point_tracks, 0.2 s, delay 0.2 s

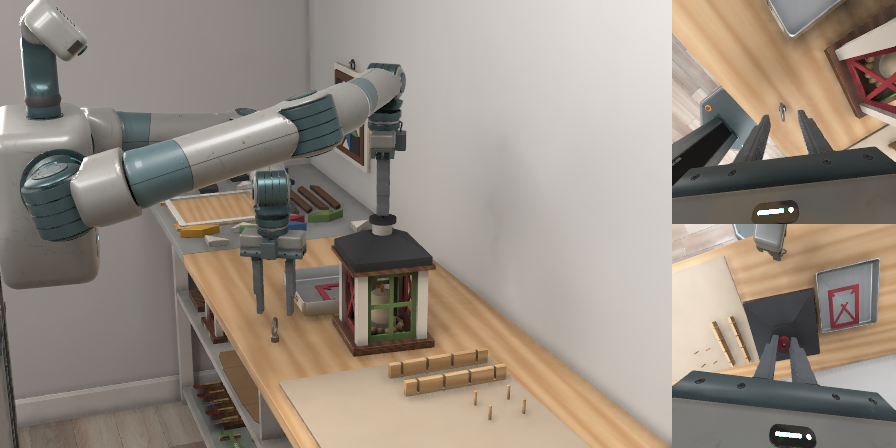R 96 -34 2118, 0 95 31, 8 -31 95, 21. L -126 174 2156, 1 95 32, 98 4 -17, 52. Base. Camera 918, -1 -95 -31
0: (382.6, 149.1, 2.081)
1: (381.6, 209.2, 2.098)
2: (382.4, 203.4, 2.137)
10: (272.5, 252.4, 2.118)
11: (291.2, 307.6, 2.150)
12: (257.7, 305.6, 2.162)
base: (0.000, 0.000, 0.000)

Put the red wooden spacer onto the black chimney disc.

0: (382.7, 154.3, 2.085)
1: (382.0, 212.8, 2.112)
2: (382.4, 209.8, 2.131)
